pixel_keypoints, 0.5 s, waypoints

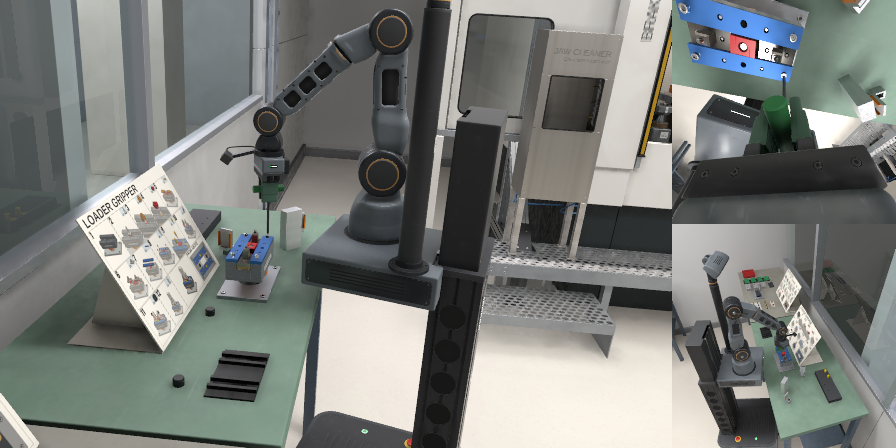R -166 -70 1453, -6 94 35, -33 -35 88, 17. Base. Camera 1516, 6 -94 -34

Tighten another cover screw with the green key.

R434385499436457510428456488 B500500500
